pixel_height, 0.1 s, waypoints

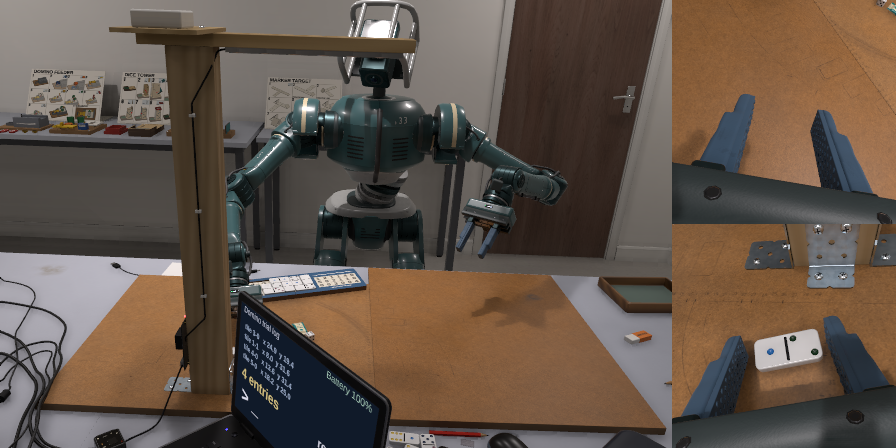R -177 625 940, 21 55 -81, -97 -1 -25, 59. L 326 491 1144, -49 65 -58, -77 0 64, 44. Base. Camera 646, 1 36 93, 100 -3 0

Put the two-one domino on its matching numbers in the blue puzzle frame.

R238342020500499500500 L470248156500500500500 B499500500
